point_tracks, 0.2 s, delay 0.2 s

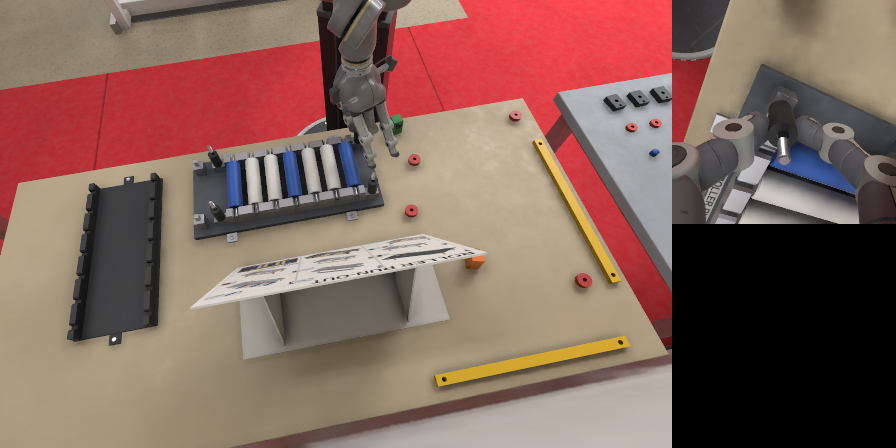R 54 -225 858, 7 48 87, 55 71 -43, 15, tips 0 -22 175, 30 102 174, 0 16 177, -30 95 176. Base. Camera 1594, -3 -44 -90
0: (356.5, 88.8, 0.753)
1: (353.2, 124.9, 0.865)
2: (361.5, 133.5, 0.850)
3: (0.000, -0.022, 0.175)
4: (0.030, 0.102, 0.174)
5: (0.000, 0.016, 0.177)
6: (-0.030, 0.095, 0.176)
base: (0.000, 0.000, 0.000)

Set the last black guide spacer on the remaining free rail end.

0: (356.1, 87.9, 0.751)
1: (352.1, 123.3, 0.865)
2: (362.1, 133.7, 0.847)
3: (0.000, -0.025, 0.175)
5: (0.000, 0.020, 0.178)
